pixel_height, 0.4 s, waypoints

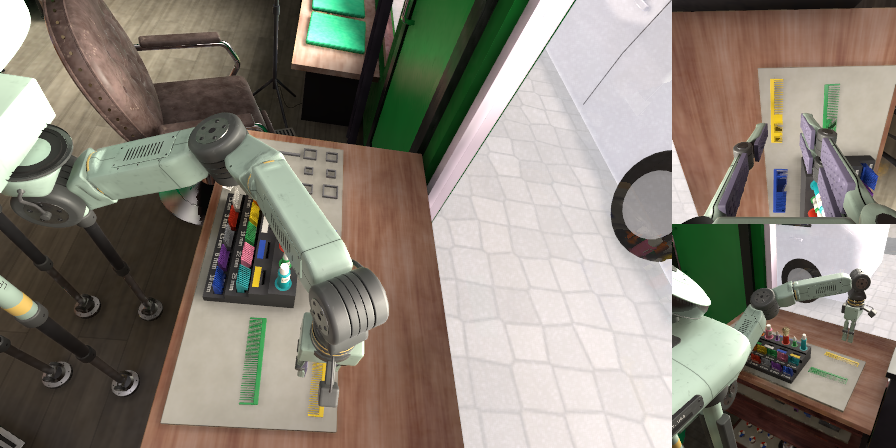R 72 628 161, -1 100 0, -100 -1 5, 40. Base. Camera 798, 13 81 57, 99 -16 0

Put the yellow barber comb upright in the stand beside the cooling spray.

R320395081499501499500 B500500500
